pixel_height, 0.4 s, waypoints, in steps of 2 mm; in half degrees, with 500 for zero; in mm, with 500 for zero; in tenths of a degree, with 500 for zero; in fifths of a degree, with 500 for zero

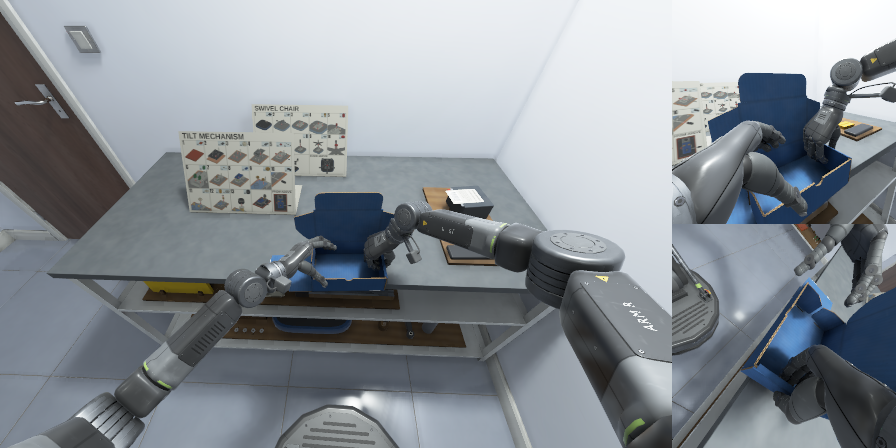R 140 642 450, 26 96 8, -97 26 2, 5, tips 17 38 122, 21 57 123, 4 58 123, -12 59 122, -27 60 109. L -24 563 398, 72 68 16, -20 42 -89, 85, tips 15 4 125, 21 -96 126, 4 -96 125, -12 -97 122, -28 -101 104. Base. Head 4 45. Camera 1440, 0 71 70, 100 0 0

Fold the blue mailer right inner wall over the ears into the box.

R381265397499500498495t503527488i499490496m500495498r500500500l500500500 L335264442515497529490t500497500i500507500m499508500r500508500l500496498 B500500500
